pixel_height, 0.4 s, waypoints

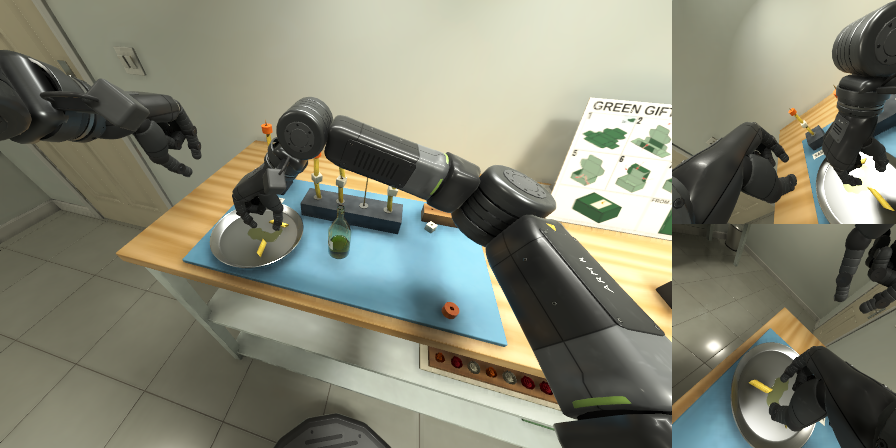R -140 325 331, 2 100 1, -99 2 14, 20, tips 15 22 125, 15 71 126, 6 43 74, -10 40 66, -21 39 59. L -231 184 330, 1 94 34, -14 34 -93, 10, tips 15 -29 125, 15 -64 126, 6 -44 74, -10 -40 66, -22 -39 59. Base. Head -8 35. Camera 409, 2 70 72, 100 -2 0

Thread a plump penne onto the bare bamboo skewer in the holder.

R256231069492496504501t500499500i500500500m500500500r500500500l500500500 L189159225500501500501t500500500i500500500m501500499r500500499l500500499 B500500500
